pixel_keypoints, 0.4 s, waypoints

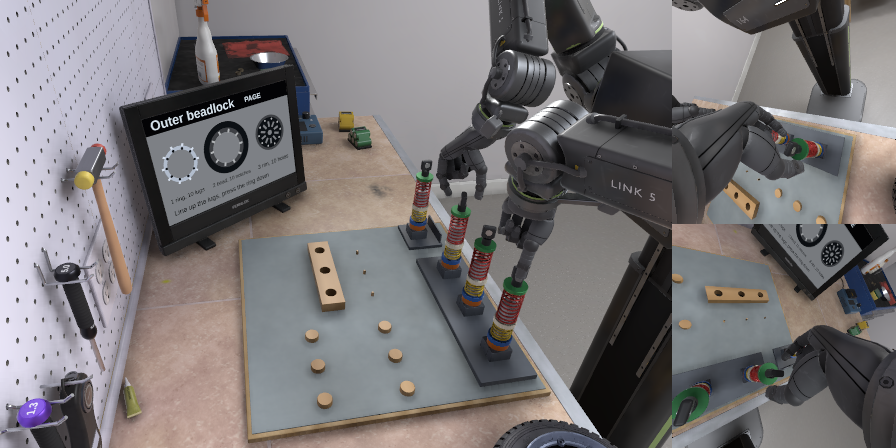R 209 -53 804, 18 90 40, -72 -16 67, 27, tips 12 12 104, 13 66 105, 6 37 59, -8 35 51, -18 34 46. L 250 55 651, -16 92 35, -44 25 -86, 26, tips 14 -12 105, 13 -66 105, 6 -36 58, -8 -34 52, -18 -33 47. Base. Camera 601, 3 -82 -57

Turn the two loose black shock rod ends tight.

R619290481640392516607398490t500498500i500501500m500499504r500500505l501499503 L741400391732557395711530413t499501499i500499500m499499504r500500504l500500502 B500500500
